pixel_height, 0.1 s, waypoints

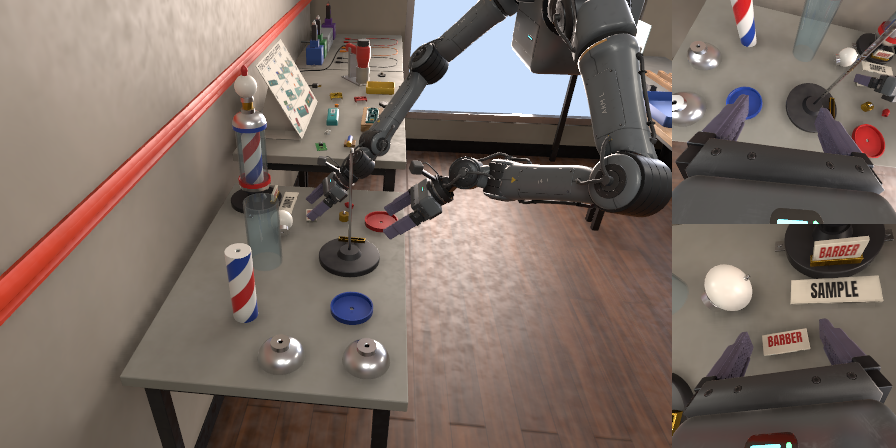R -74 788 1334, -72 70 -5, -7 0 100, 94. L 133 622 993, -76 64 8, 11 0 99, 94. Base. Camera 822, 0 54 84, 100 0 0

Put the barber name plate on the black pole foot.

R310210021500500500500 L390219200501499499500 B500500500
